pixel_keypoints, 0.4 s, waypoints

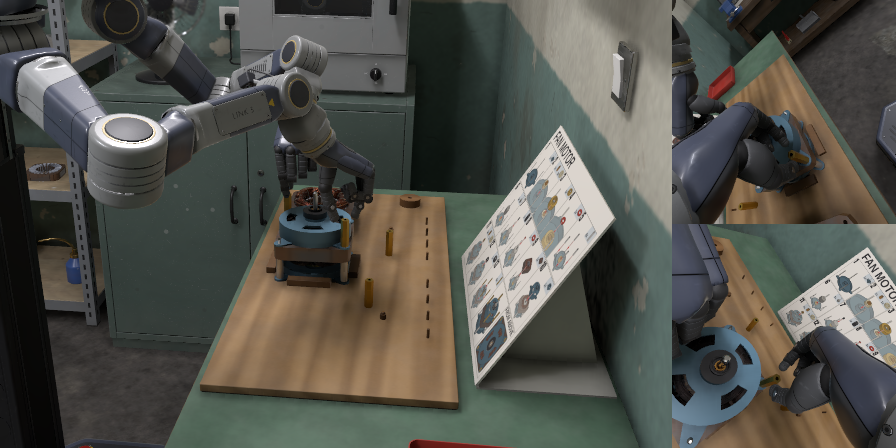R 15 -20 1323, -2 92 39, 91 -15 40, 11, tips 15 28 125, 15 65 126, 7 43 74, -10 40 66, -22 39 59. L -86 -67 1431, -2 92 39, 8 -39 92, 11, tips 15 -28 125, 15 -65 125, 6 -44 74, -10 -40 66, -22 -39 60. Base. Camera 643, 2 -92 -39

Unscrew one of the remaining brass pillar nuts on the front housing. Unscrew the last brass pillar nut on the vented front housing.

R510393505502497506514494504t500505500i501494500m500500500r500500500l500500500 L451360505452453503450460507t500495500i500505500m500500500r500500500l500500500 B500500500
